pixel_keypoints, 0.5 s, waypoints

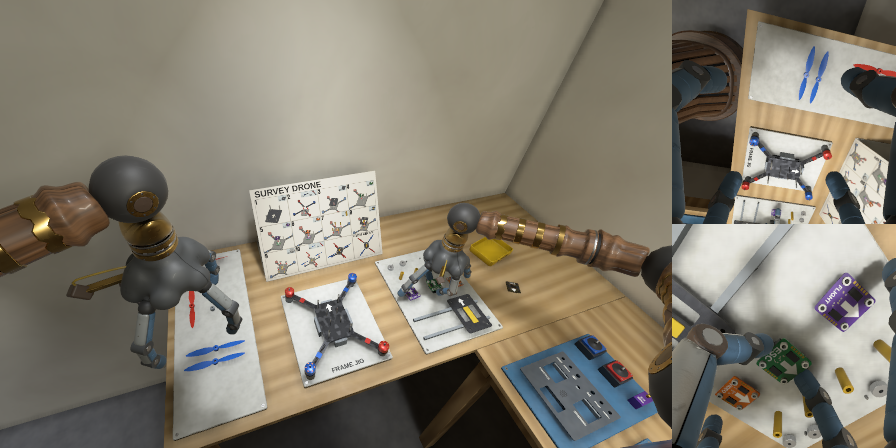R 319 192 1032, -5 73 68, -33 -65 68, 38, tips 0 -28 178, 123 0 174, 0 29 178, -123 0 173. L -270 166 584, -6 74 67, -97 -20 13, 150, tips 0 85 179, 85 0 179, 0 -85 179, -85 0 179. Base. Camera 852, 6 -73 -68

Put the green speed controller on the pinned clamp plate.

R597542447590589456584573448t500504499i499500501m500494498r501500500 L333572500310618501396652499t500500500i500500500m500500500r500500500 B500500500
